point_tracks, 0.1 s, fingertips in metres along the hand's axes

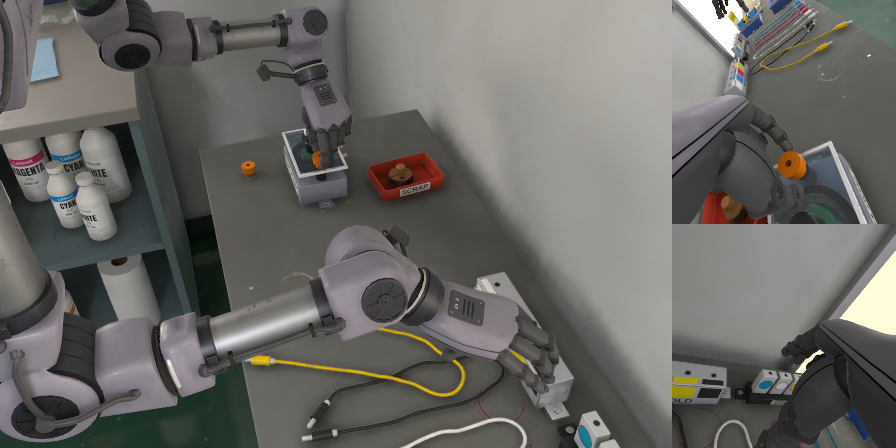R 193 156 803, 33 67 66, 92 -8 -39, 96, tips 15 -12 123, 26 105 124, 5 106 125, -16 106 122, -40 102 103. L -27 -132 1275, 4 75 66, -44 -58 68, 21, tips 14 -22 124, 23 -73 126, 5 -43 69, -12 -42 60, -27 -39 54. Base. Camera 838, -5 -75 -66
0: (476.4, 292.4, 0.724)
1: (448.2, 352.6, 0.825)
2: (546.0, 352.5, 0.781)
3 thumb: (0.015, -0.012, 0.123)
4 index: (0.026, 0.105, 0.124)
5 middle: (0.005, 0.106, 0.125)
6 ring: (-0.016, 0.106, 0.122)
7 little: (-0.040, 0.102, 0.103)
10: (317.4, 99.1, 1.195)
11: (316.2, 148.4, 1.289)
12: (325.4, 159.4, 1.261)
13 thumb: (0.014, -0.022, 0.124)
14 index: (0.023, -0.073, 0.126)
15 middle: (0.005, -0.043, 0.069)
16 ring: (-0.012, -0.042, 0.060)
17 little: (-0.027, -0.039, 0.054)
base: (0.000, 0.000, 0.000)

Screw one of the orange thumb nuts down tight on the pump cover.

0: (476.2, 292.5, 0.723)
1: (448.2, 352.9, 0.825)
2: (546.0, 352.7, 0.780)
10: (315.9, 99.1, 1.196)
11: (311.3, 150.4, 1.285)
12: (328.4, 157.4, 1.265)
13 thumb: (0.015, -0.021, 0.124)
14 index: (0.022, -0.073, 0.126)
15 middle: (0.005, -0.043, 0.074)
16 ring: (-0.012, -0.041, 0.065)
17 little: (-0.028, -0.038, 0.058)
